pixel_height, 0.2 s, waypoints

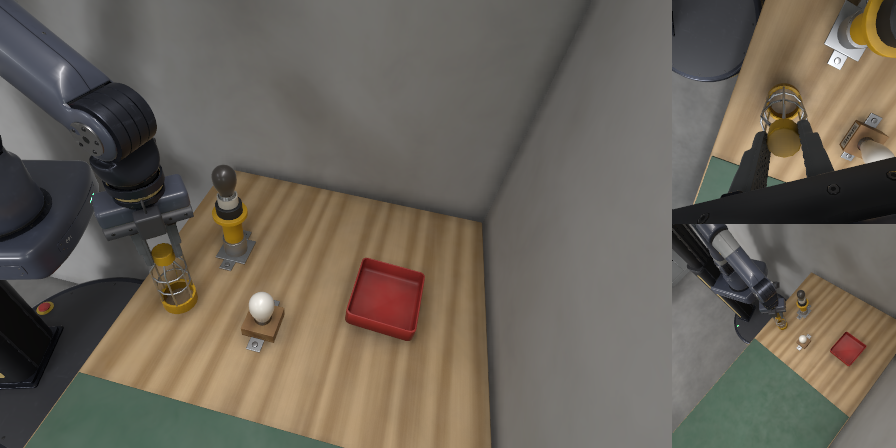R -230 474 383, 0 100 0, 88 0 47, 30. Camera 604, 5 72 70, 100 -7 0

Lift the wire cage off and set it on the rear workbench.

R162251129500500500525
